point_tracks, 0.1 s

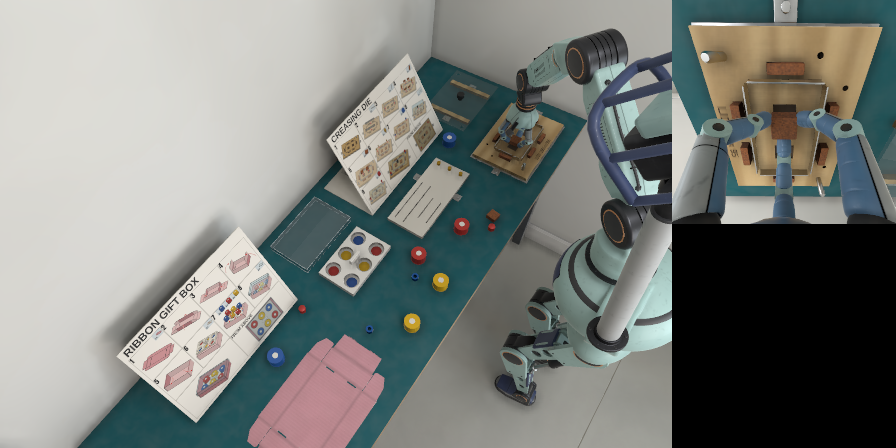R 580 -274 1782, 8 54 84, -40 -75 52, 29, tips 0 -24 146, 21 12 146, -17 10 145. Base. Camera 1443, -8 -54 -84
0: (522.6, 111.6, 1.681)
1: (519.4, 143.0, 1.769)
2: (510.8, 132.8, 1.794)
3: (0.000, -0.024, 0.146)
4: (0.021, 0.012, 0.146)
5: (-0.017, 0.010, 0.145)
base: (0.000, 0.000, 0.000)

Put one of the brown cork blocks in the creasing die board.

0: (522.4, 112.1, 1.682)
1: (517.8, 141.8, 1.774)
2: (511.9, 134.8, 1.792)
3: (0.000, -0.016, 0.143)
4: (0.012, 0.003, 0.141)
5: (-0.014, 0.008, 0.144)
